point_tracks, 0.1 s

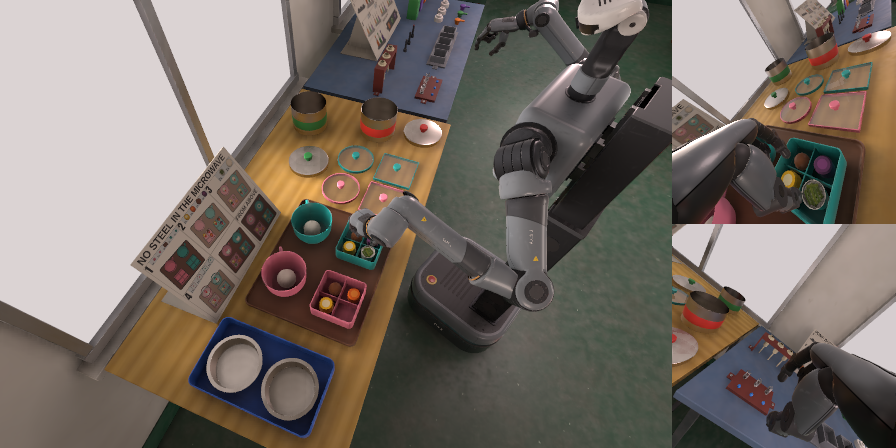R 574 -675 1396, -22 45 86, -90 -44 1, 26, tips 17 17 123, 26 76 125, 6 43 74, -13 41 66. L 91 30 1056, 6 53 85, 50 72 -48, 26, tips 17 -17 124, 26 -75 125, 6 -44 74, -13 -40 66. Base. Camera 1026, -1 -56 -83
0: (503.5, 18.2, 1.292)
1: (489.6, 50.2, 1.396)
2: (478.8, 45.0, 1.396)
3: (0.017, 0.017, 0.123)
4: (0.026, 0.076, 0.125)
5: (0.006, 0.043, 0.074)
6: (-0.013, 0.041, 0.066)
10: (366.8, 210.5, 0.954)
11: (370.5, 239.3, 1.044)
12: (361.9, 227.6, 1.067)
13: (0.017, -0.017, 0.124)
14: (0.026, -0.075, 0.125)
15: (0.006, -0.044, 0.074)
16: (-0.013, -0.040, 0.066)
base: (0.000, 0.000, 0.000)

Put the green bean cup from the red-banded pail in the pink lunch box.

0: (503.3, 18.2, 1.293)
1: (489.4, 50.2, 1.396)
2: (478.7, 45.0, 1.397)
6: (-0.013, 0.041, 0.067)
10: (367.4, 191.8, 0.945)
11: (369.9, 223.0, 1.036)
12: (362.3, 211.1, 1.058)
13: (0.016, -0.017, 0.124)
